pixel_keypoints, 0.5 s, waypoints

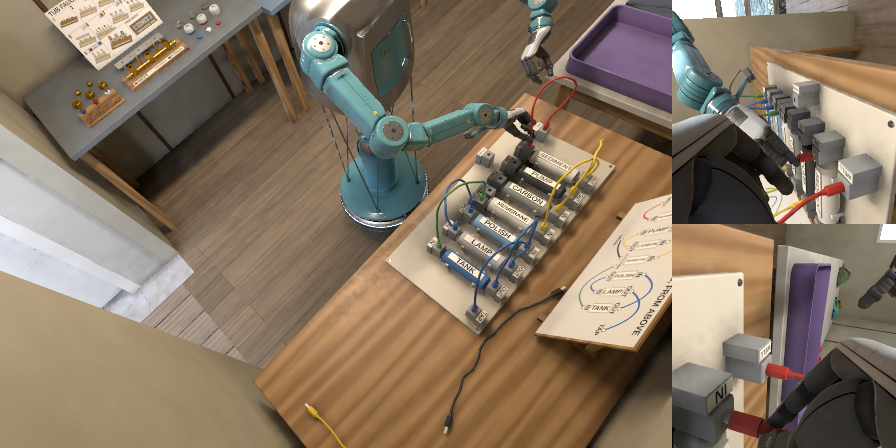R 603 -270 1201, 74 63 23, 56 -78 28, 0, tips 15 37 125, 16 56 126, 6 44 71. L 657 -466 1225, 56 81 17, 80 -58 14, 17, tips 15 -24 124, 15 -70 125, 7 -43 74. Base. Camera 1147, -20 -46 -87

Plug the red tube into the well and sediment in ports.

R666335509689377509692370509t501509497i501491497m500500495 L688228500709275499702282501t500501500i500500500m500500500
